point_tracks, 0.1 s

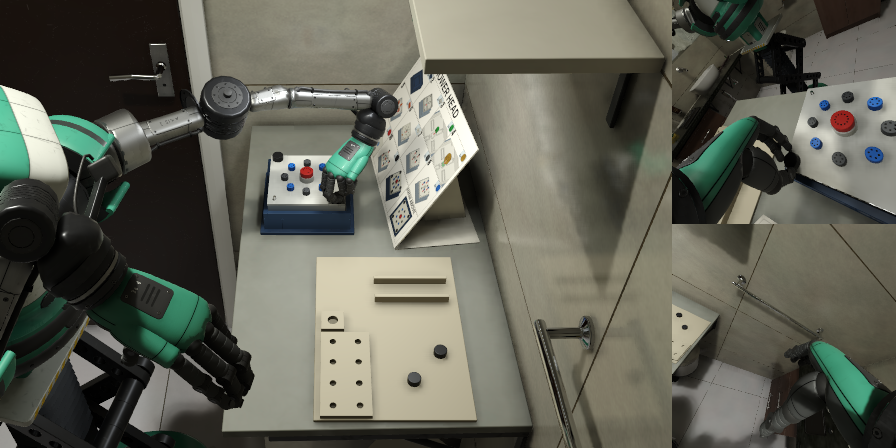R -149 141 732, -1 72 69, 98 14 -13, 96, tips 15 -12 123, 21 106 124, 4 106 125, -13 107 122, -28 104 102. L 7 -66 1604, -1 72 69, 72 -47 51, 19, tips 13 -28 124, 24 -67 127, 5 -56 122, -10 -43 56, -22 -42 51. Base. Camera 1154, 1 -72 -69
0: (166.8, 284.6, 0.649)
1: (129.4, 355.6, 0.740)
2: (241.1, 374.5, 0.725)
3: (0.015, -0.012, 0.123)
4: (0.021, 0.106, 0.124)
5: (0.004, 0.106, 0.125)
6: (-0.013, 0.107, 0.122)
7: (-0.028, 0.104, 0.102)
10: (339.0, 148.9, 1.521)
11: (344.7, 188.6, 1.614)
12: (331.9, 196.8, 1.594)
13: (0.013, -0.028, 0.124)
14: (0.024, -0.067, 0.127)
15: (0.005, -0.056, 0.122)
16: (-0.010, -0.043, 0.056)
17: (-0.022, -0.042, 0.051)
base: (0.000, 0.000, 0.000)

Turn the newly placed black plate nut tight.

0: (166.0, 282.3, 0.650)
1: (128.8, 353.7, 0.740)
2: (240.3, 372.5, 0.725)
10: (337.9, 148.1, 1.524)
11: (341.2, 183.8, 1.626)
12: (332.5, 199.5, 1.588)
13: (0.015, -0.019, 0.124)
14: (0.024, -0.075, 0.126)
15: (0.006, -0.073, 0.124)
16: (-0.010, -0.042, 0.058)
17: (-0.022, -0.042, 0.054)
